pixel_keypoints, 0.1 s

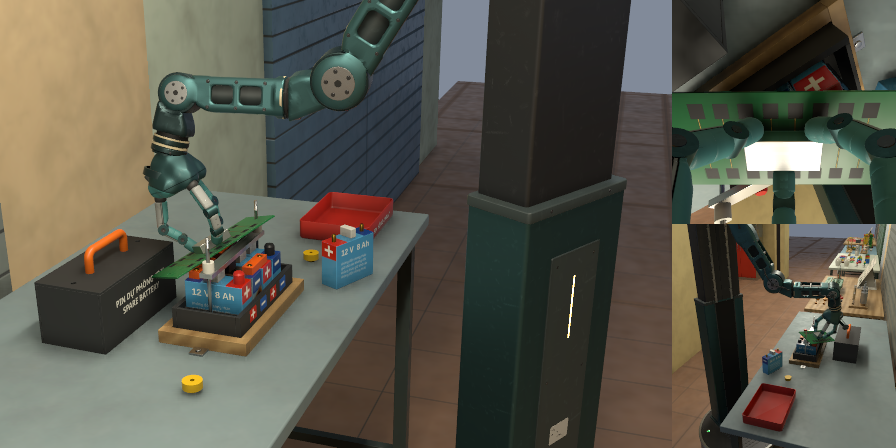R -216 22 1505, 42 88 22, 90 -44 4, 39, tips 0 -27 151, 24 14 151, -25 14 152. Base. Camera 1450, 0 -94 -35

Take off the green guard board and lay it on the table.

R344415495360520497384506498t500503498i492497498m511494496 B500500500
